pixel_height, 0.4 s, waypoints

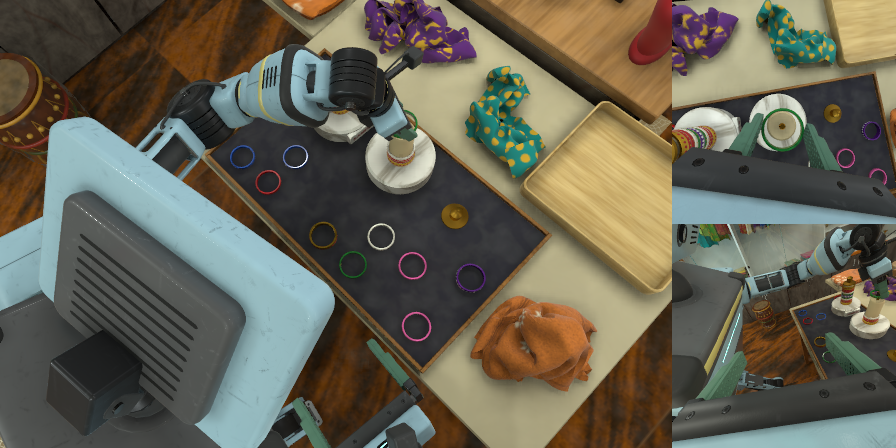R -53 649 -10, -57 40 72, 79 3 61, 110. L 53 803 443, 40 90 16, 36 0 -93, 56. Base. Camera 1004, -8 95 29, 100 9 0

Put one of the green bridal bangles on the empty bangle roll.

R338378356 L402128167501500499491
